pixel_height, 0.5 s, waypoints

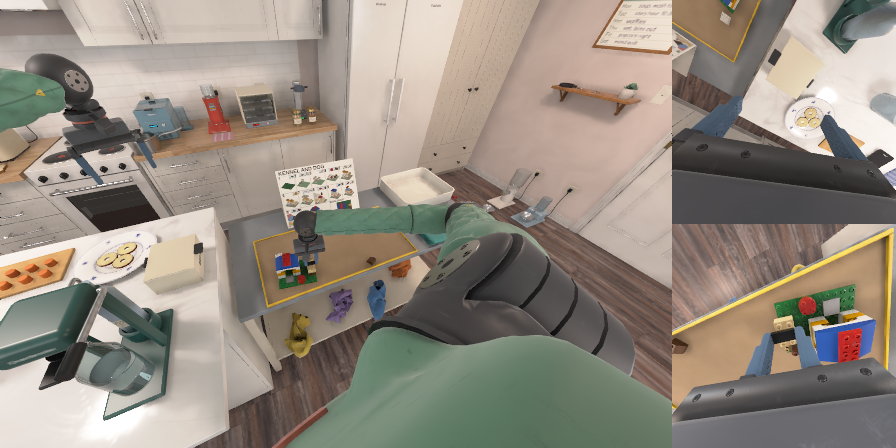R -96 722 545, 0 100 0, -97 0 -23, 31. L -561 312 534, 0 100 0, -71 0 -70, 110. Camera 845, 0 69 73, 100 0 0

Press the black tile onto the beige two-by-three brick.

R310263108499500502469 L125170533
